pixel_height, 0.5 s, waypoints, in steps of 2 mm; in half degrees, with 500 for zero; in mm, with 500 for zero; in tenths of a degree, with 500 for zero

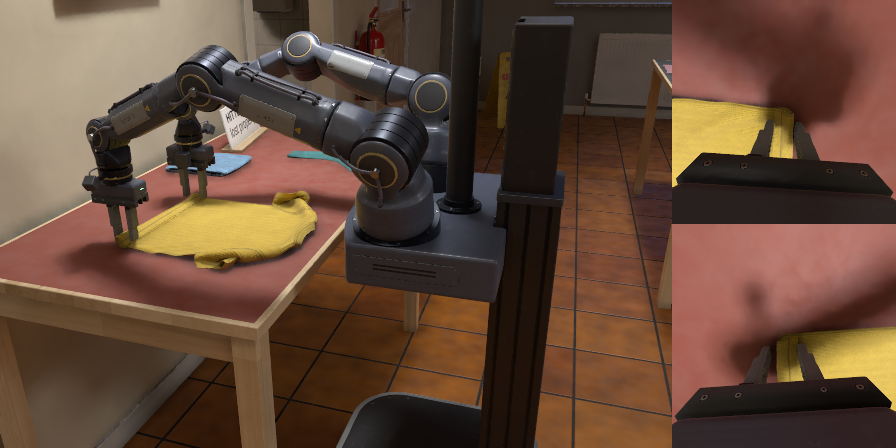R -373 537 1521, 0 100 0, 94 0 -34, 38. L -468 536 1258, 0 100 0, -94 0 34, 29. Base. Camera 1364, -1 38 92, 100 2 0

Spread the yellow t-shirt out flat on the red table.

R190190413501500503511 L121232414500500500522
